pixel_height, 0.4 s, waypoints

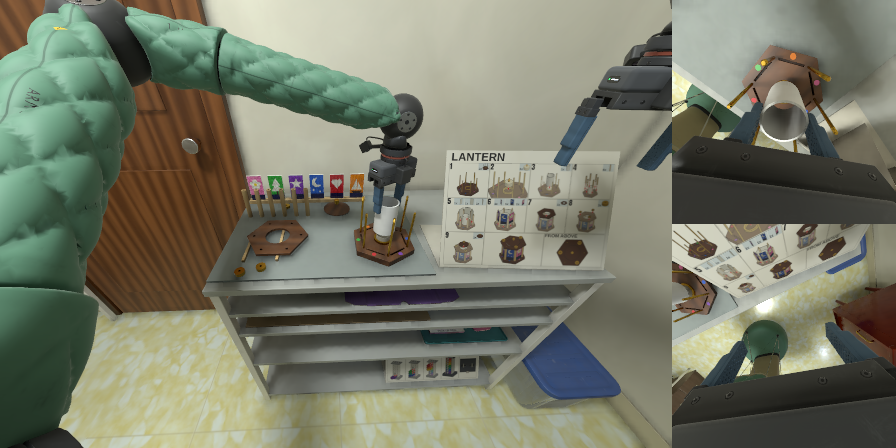R 429 128 349, 0 100 0, 99 0 -16, 110. L 133 303 503, 0 100 0, 84 0 54, 58. Base. Camera 447, 0 59 81, 100 0 0

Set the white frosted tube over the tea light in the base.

R606158320 L386211123500500500497 B500500500
